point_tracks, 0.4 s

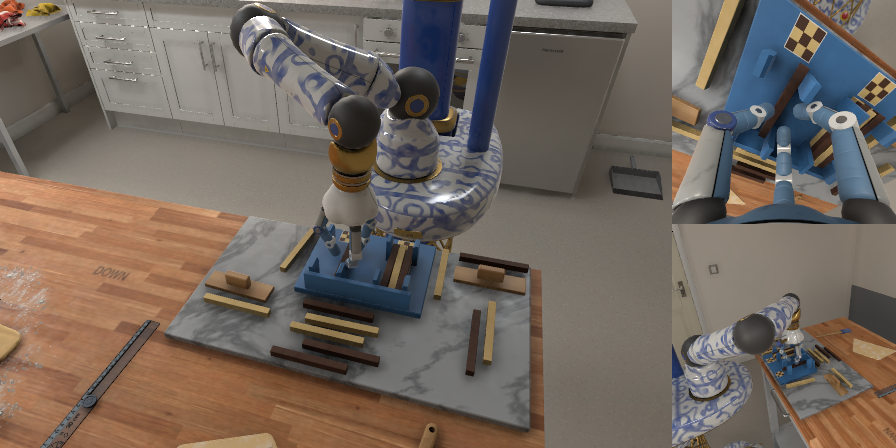R 21 49 840, -2 76 64, 95 22 -23, 26, tips 0 -21 147, 18 11 146, -18 10 146. Base. Camera 625, -3 -78 -63
0: (349.6, 195.9, 0.762)
1: (334.4, 247.9, 0.845)
2: (359.4, 253.9, 0.835)
3: (0.000, -0.021, 0.147)
4: (0.018, 0.011, 0.146)
5: (-0.018, 0.010, 0.146)
base: (0.000, 0.000, 0.000)

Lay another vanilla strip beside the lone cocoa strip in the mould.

0: (333.7, 154.5, 0.731)
1: (322.4, 210.4, 0.819)
2: (345.1, 222.1, 0.795)
3: (0.000, -0.022, 0.147)
4: (0.020, 0.011, 0.146)
5: (-0.020, 0.011, 0.146)
